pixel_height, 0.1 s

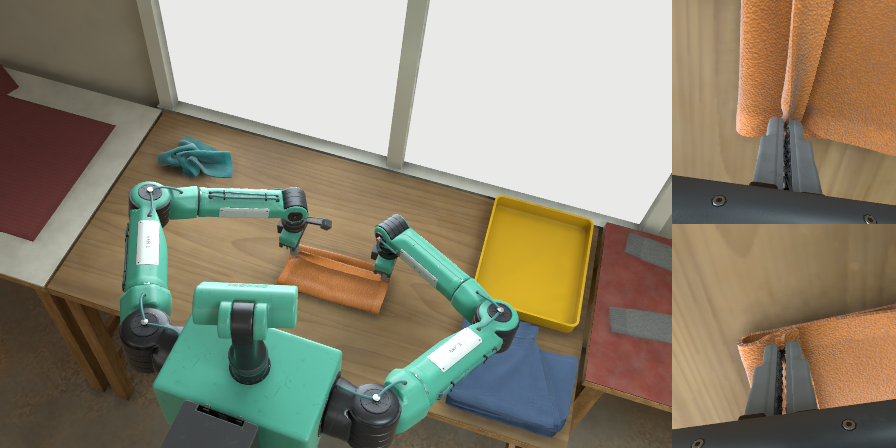R 194 1741 1099, 0 100 -1, -34 -1 -94, 4. L -65 1739 1179, 0 100 0, -34 0 -94, 3. Base. Camera 1780, 3 81 59, 100 -3 0

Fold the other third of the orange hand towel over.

R384274039501500500502 L294248041501500500515 B500500500
